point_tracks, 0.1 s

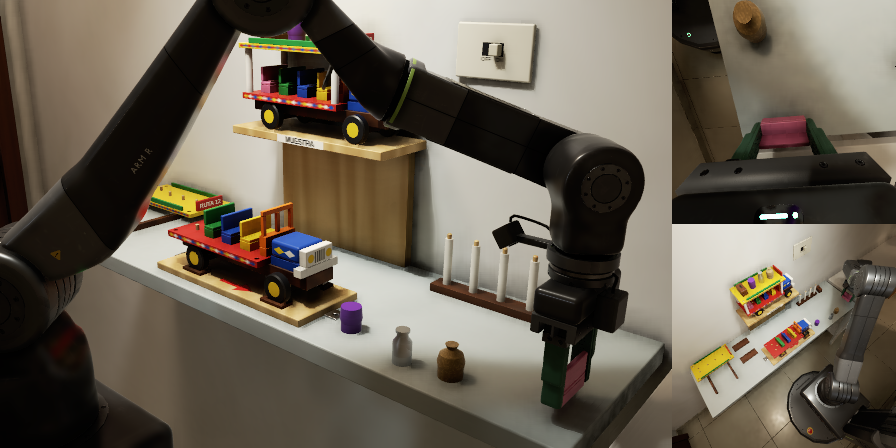R 246 168 733, -1 95 32, 66 -24 72, 60. Base. Camera 1222, 1 -95 -32
0: (579.1, 276.4, 0.695)
1: (549.4, 395.7, 0.704)
2: (580.5, 365.8, 0.761)
base: (0.000, 0.000, 0.000)

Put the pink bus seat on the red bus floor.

0: (576.1, 249.9, 0.690)
1: (547.1, 368.1, 0.704)
2: (576.9, 344.2, 0.752)
